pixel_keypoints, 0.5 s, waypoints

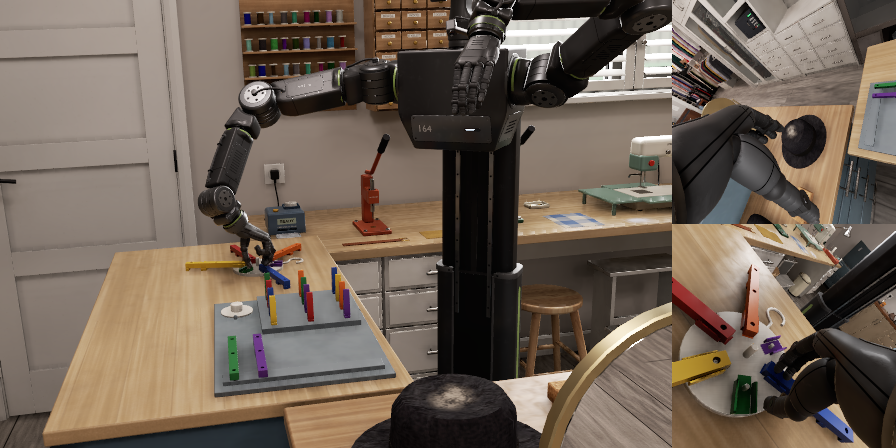R -200 98 1790, 4 97 25, 88 -16 45, 27, tips 12 19 105, 20 59 106, 5 59 105, -8 34 56, -18 33 50. L 223 -199 1186, 3 97 24, 49 -23 84, 81, tips 13 10 103, 18 -89 104, 3 -90 105, -11 -90 102, -24 -88 86. Base. Camera 557, -4 -97 -24

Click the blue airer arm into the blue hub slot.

R420463501409534493429533495t500499500i499504501m500504501l500500500 L629213500 B500500500
